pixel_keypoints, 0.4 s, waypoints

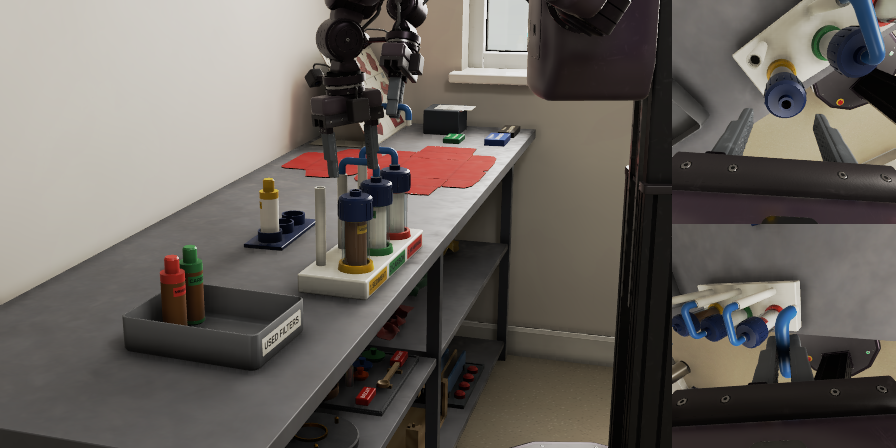R 112 -222 2001, -14 98 -12, 33 16 93, 11. L 28 -96 1692, 10 96 24, 86 -21 47, 65. Base. Camera 582, -1 -96 -27

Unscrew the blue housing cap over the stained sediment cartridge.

R564242500555328503557332498 L518302501544408493494411513 B500500500
